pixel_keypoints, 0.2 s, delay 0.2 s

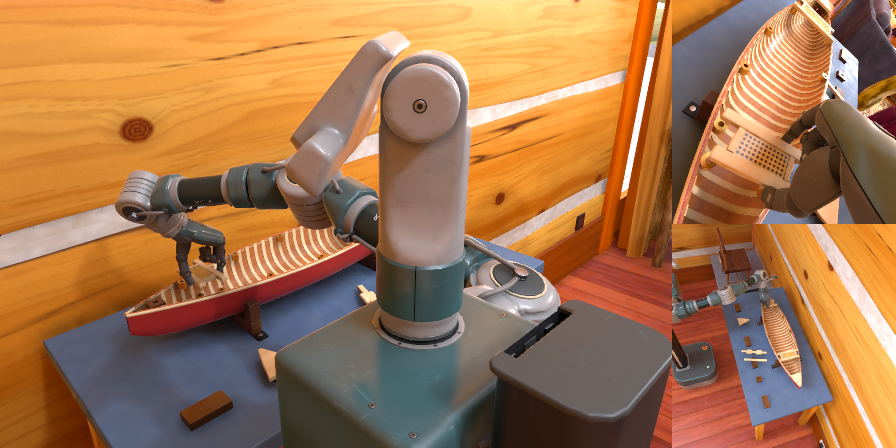R -263 99 1063, 2 92 40, 75 -28 60, 34, tips 14 12 124, 15 78 125, 6 45 63, -10 43 56, -22 42 51. Base. Camera 650, -3 -92 -40

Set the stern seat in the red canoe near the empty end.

R360496503359581509376571500t501522496i502478496m500500500r500500500l501500500 B500500500
